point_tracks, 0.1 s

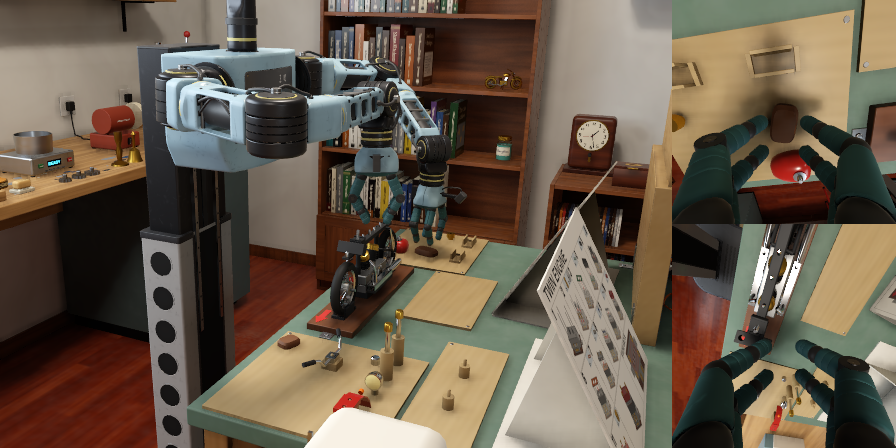R 78 -17 1293, 1 98 22, 100 0 -6, 23, tips 19 -20 131, 19 20 131, -19 20 131, -19 -20 131. L 229 30 1672, -2 95 30, -53 24 -81, 32, tips 19 24 131, 19 -24 131, -19 -25 131, -19 25 131. Base. Camera 1370, 2 -96 -29
0: (375.6, 152.1, 1.267)
1: (364.3, 214.1, 1.294)
2: (386.7, 214.1, 1.292)
3: (0.019, -0.020, 0.131)
4: (0.019, 0.020, 0.131)
5: (-0.019, 0.020, 0.131)
6: (-0.019, -0.020, 0.131)
10: (429.9, 188.5, 1.636)
11: (422.3, 237.7, 1.651)
12: (431.1, 232.4, 1.693)
13: (0.019, 0.024, 0.131)
14: (0.019, -0.024, 0.131)
15: (-0.019, -0.025, 0.131)
16: (-0.019, 0.025, 0.131)
base: (0.000, 0.000, 0.000)

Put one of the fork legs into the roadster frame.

0: (382.4, 155.2, 1.207)
1: (374.2, 221.9, 1.221)
2: (396.3, 219.6, 1.233)
6: (-0.019, -0.019, 0.131)
10: (429.9, 188.4, 1.637)
11: (422.2, 237.7, 1.651)
12: (431.1, 232.3, 1.694)
14: (0.019, -0.024, 0.132)
